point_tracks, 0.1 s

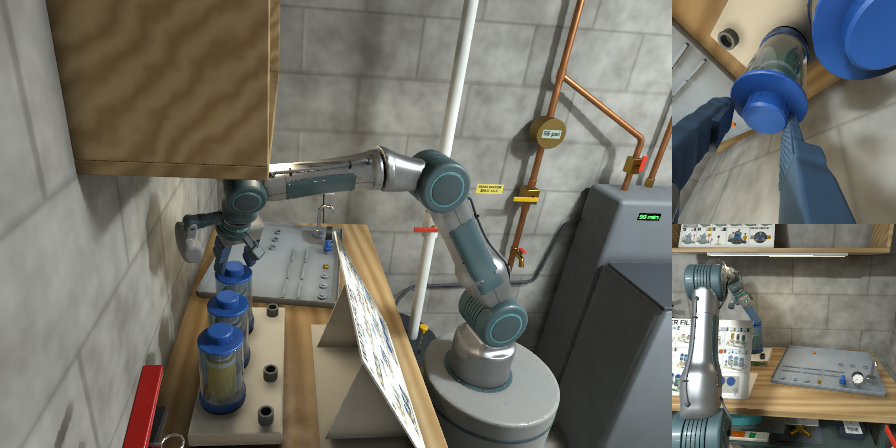R -247 91 990, -33 64 70, -81 19 -56, 53. Base. Camera 720, 7 -90 -42
0: (230.8, 230.6, 0.907)
1: (236.8, 261.2, 1.011)
2: (204.9, 269.2, 0.970)
base: (0.000, 0.000, 0.000)

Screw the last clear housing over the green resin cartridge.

0: (237.0, 229.1, 0.909)
1: (233.2, 260.7, 1.008)
2: (207.3, 273.8, 0.952)
